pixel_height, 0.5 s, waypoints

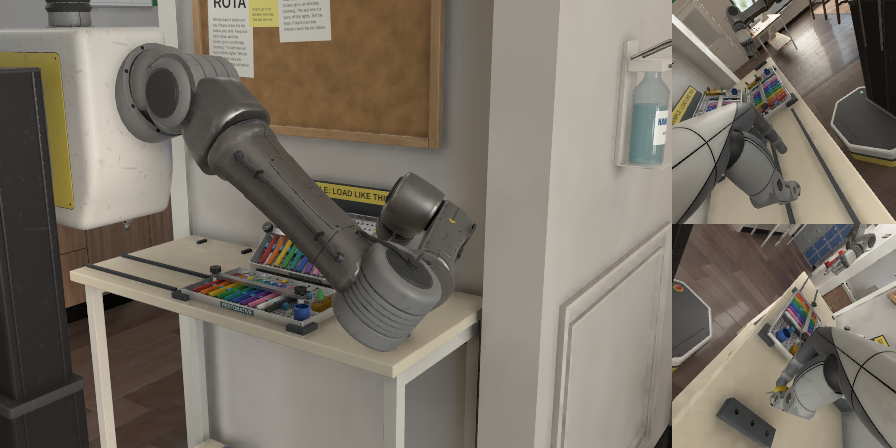R 55 472 1274, 16 97 21, -80 0 60, 1, tips 16 37 135, 17 60 136, 7 48 70, -11 45 62. L -508 428 1701, 0 100 0, -81 0 59, 26, tips 14 -21 134, 16 -80 136, 7 -47 81, -11 -43 71. Camera 545, 0 25 97, 100 1 0

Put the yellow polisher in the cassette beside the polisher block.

R337279073500500500499t501509498i502491497m500500500r500500500 L117221117500500500499t500500500i499500500m500500500r500500500
